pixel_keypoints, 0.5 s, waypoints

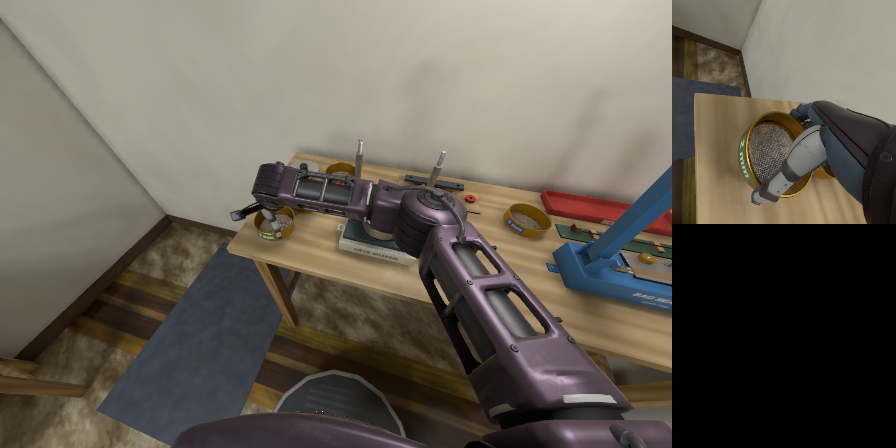R -164 -9 584, 2 67 74, -46 -65 60, 81, tips 14 -17 100, 18 95 100, 3 95 102, -11 92 101, -24 88 86. Base. Head 11 50. Camera 490, 0 -65 -76

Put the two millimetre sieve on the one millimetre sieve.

R456422305466516321462468352t497509503i500494502m500495501r501496501l500500500 B500500500
